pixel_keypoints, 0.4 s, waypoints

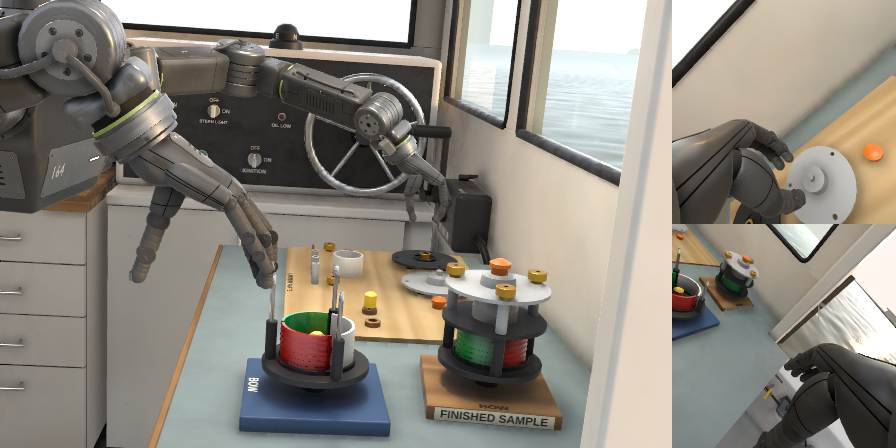R -110 38 671, -7 97 23, 97 1 24, 81, tips 13 -10 103, 18 89 104, 3 90 105, -11 90 102, -24 88 86. L 163 -14 1497, -6 98 21, -99 -4 -10, 30, tips 12 -18 105, 20 -61 106, 5 -60 105, -8 -34 56, -18 -32 50. Base. Camera 467, 7 -97 -23

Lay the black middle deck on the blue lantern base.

R370351500 L594421615576507611601507618t500500500i500500500m500500500r500500500l500499499 B500500500
